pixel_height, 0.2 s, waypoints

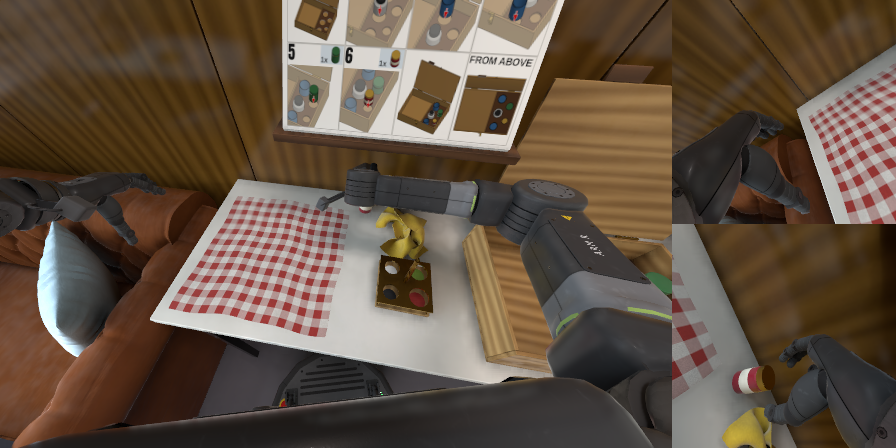R 95 484 492, 40 88 26, -22 -18 96, 63, tips 15 7 124, 24 86 126, 6 86 126, -10 40 66, -21 39 59. L -394 363 304, 2 99 17, -8 17 -98, 96, tips 15 12 123, 21 -106 124, 4 -106 125, -13 -107 122, -28 -104 102. Base. Camera 587, 0 79 61, 100 0 0

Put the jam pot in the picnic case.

R362190094500498500501t500500500i500500500m500500500r500500500l500500500 L144212223
